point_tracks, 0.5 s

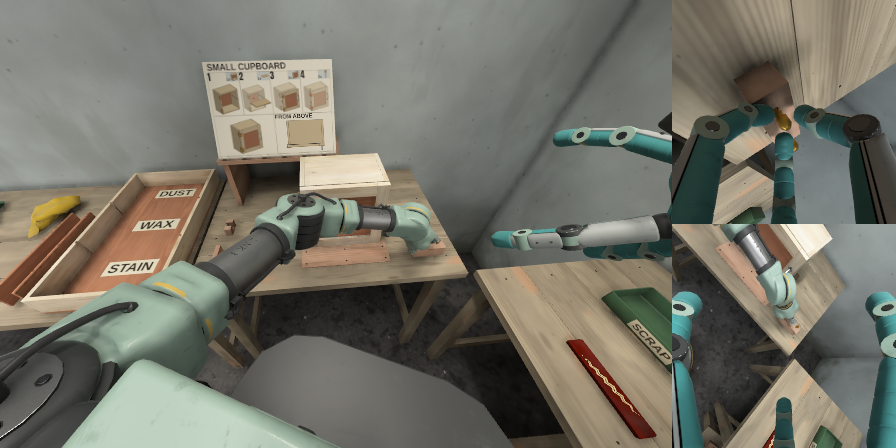R 253 -16 268, -25 -3 97, 89 -40 22, 142, tips 0 -82 147, 71 41 147, -71 41 147. L 279 57 781, 40 26 88, -36 -84 41, 21, tips 0 19 146, 16 -9 147, -16 -9 147. Base. Head 19 45. Camera 662, 0 -70 -71
0: (776.7, 203.5, 0.152)
1: (506.1, 238.3, 0.250)
2: (604.9, 182.9, 0.285)
3: (0.000, -0.082, 0.147)
4: (0.071, 0.041, 0.147)
5: (-0.071, 0.041, 0.147)
10: (416.0, 232.0, 0.675)
11: (416.4, 234.9, 0.789)
12: (422.8, 245.7, 0.772)
13: (0.000, 0.019, 0.146)
14: (0.016, -0.009, 0.147)
15: (-0.016, -0.009, 0.147)
base: (0.000, 0.000, 0.000)
head: (0.327, 0.790)

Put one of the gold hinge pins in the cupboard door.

0: (776.1, 203.4, 0.152)
1: (506.0, 238.3, 0.251)
2: (604.9, 182.8, 0.286)
10: (417.2, 229.3, 0.670)
11: (419.0, 235.4, 0.780)
12: (422.1, 240.6, 0.772)
13: (0.000, 0.013, 0.147)
14: (0.009, -0.006, 0.146)
15: (-0.011, -0.006, 0.146)
